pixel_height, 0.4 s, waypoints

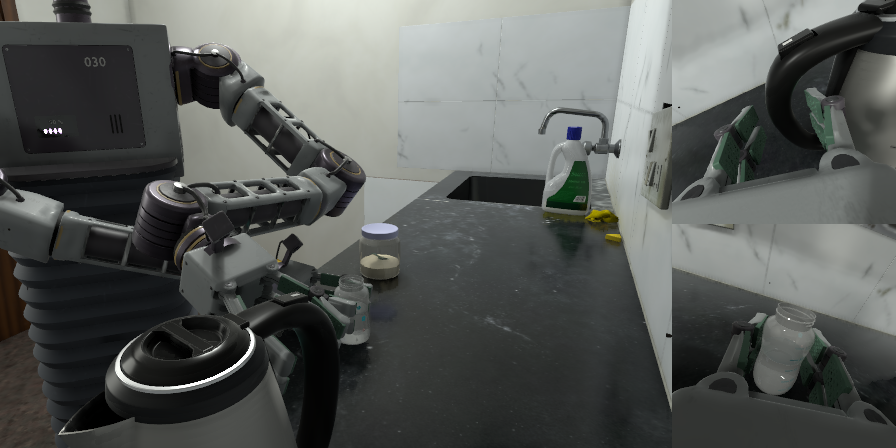R 18 323 635, 89 12 -43, -44 1 -90, 52. L -36 236 379, 71 41 -58, -64 2 -77, 63. Camera 377, -1 29 96, 100 3 0

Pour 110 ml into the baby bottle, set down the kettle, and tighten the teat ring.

R352305054500500500490 L266319151503494517500
